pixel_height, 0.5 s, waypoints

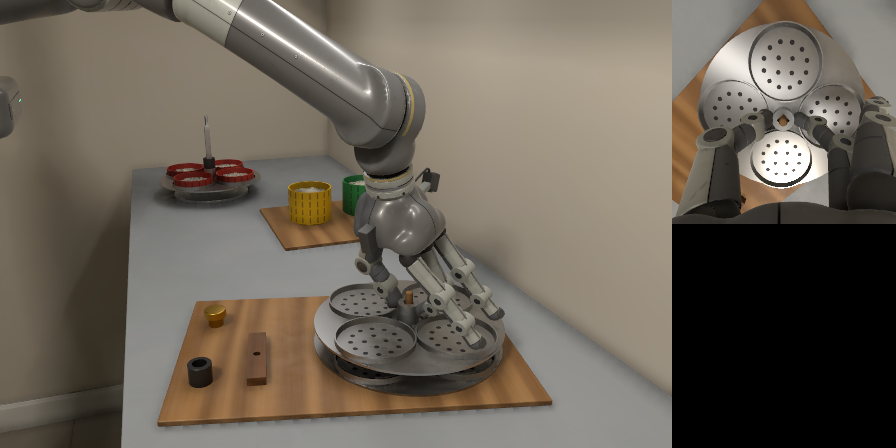R 97 361 716, 18 96 21, 75 0 -66, 24, tips 0 -26 175, 30 111 168, 0 22 177, -30 117 163. Base. Camera 434, 0 33 94, 100 1 0

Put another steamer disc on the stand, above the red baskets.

R408284094499499500485t500512496i500498501m500482493r500485510 B500500499
